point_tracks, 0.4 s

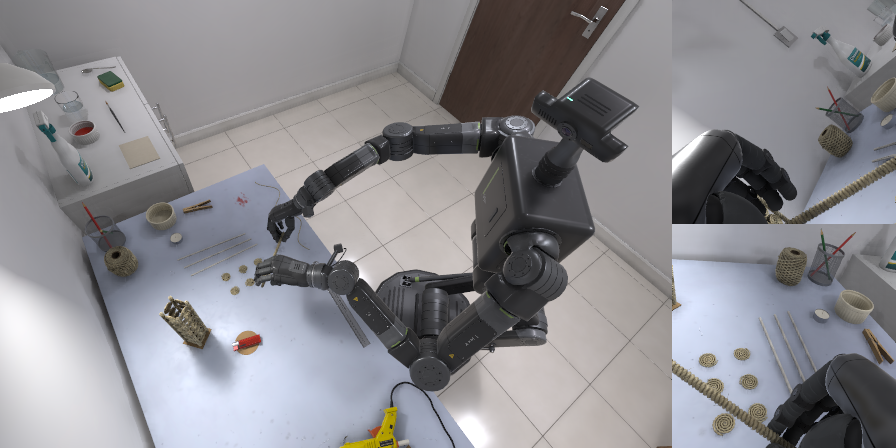R -173 45 1089, -12 81 58, -99 -13 -2, 2, tips 14 37 124, 20 54 126, 4 54 125, -12 53 121, -28 51 109. L -185 145 947, -68 45 58, 71 61 37, 26, tips 15 -26 125, 21 -67 126, 4 -66 125, -13 -67 122, -27 -70 109. Camera 1064, 9 -56 -83
0: (280.7, 205.1, 1.020)
1: (283.3, 237.7, 1.089)
2: (276.1, 236.8, 1.089)
3: (0.014, 0.037, 0.124)
4: (0.020, 0.054, 0.126)
5: (0.004, 0.054, 0.125)
6: (-0.012, 0.053, 0.121)
7: (-0.028, 0.051, 0.109)
10: (294.3, 259.5, 0.878)
11: (273.7, 281.1, 0.956)
12: (260.5, 271.8, 0.939)
13: (0.015, -0.026, 0.125)
14: (0.021, -0.067, 0.126)
15: (0.004, -0.066, 0.125)
16: (-0.013, -0.067, 0.122)
17: (-0.027, -0.070, 0.109)

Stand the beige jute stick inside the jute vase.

0: (280.7, 205.0, 1.020)
1: (282.9, 237.6, 1.089)
2: (276.6, 236.8, 1.089)
3: (0.014, 0.050, 0.119)
4: (0.020, 0.044, 0.122)
5: (0.004, 0.053, 0.124)
6: (-0.012, 0.051, 0.120)
10: (293.1, 260.0, 0.881)
11: (272.0, 281.3, 0.958)
12: (259.9, 272.7, 0.942)
13: (0.015, -0.028, 0.124)
14: (0.021, -0.066, 0.126)
16: (-0.013, -0.066, 0.122)
17: (-0.027, -0.068, 0.109)
